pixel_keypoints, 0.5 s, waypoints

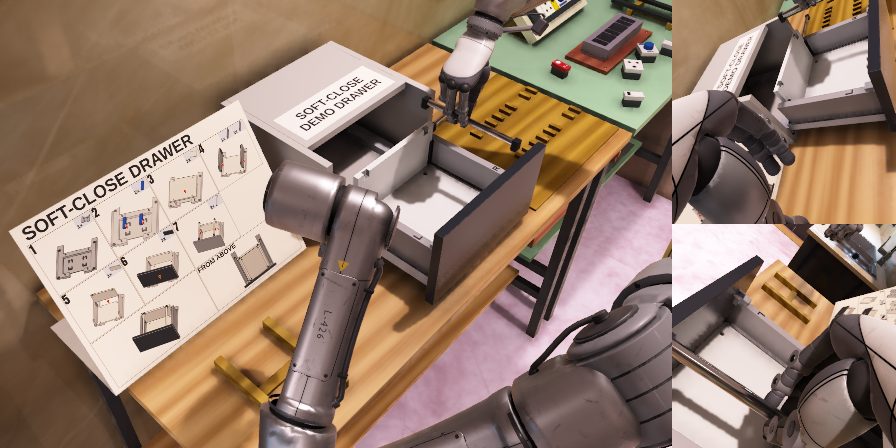R 235 -200 1255, 1 70 71, -63 56 -54, 6, tips 16 37 134, 25 60 135, 7 59 135, -11 47 60. L -5 42 960, 0 70 71, -13 71 -69, 46, tips 13 -20 134, 25 -82 136, 6 -82 135, -11 -82 131. Base. Camera 976, 0 -70 -71

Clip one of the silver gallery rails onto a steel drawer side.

R629283522623359519618367522t500522492i498491497m498488493r500500500 L495450500t500500500i500500500r500500500 B500500500
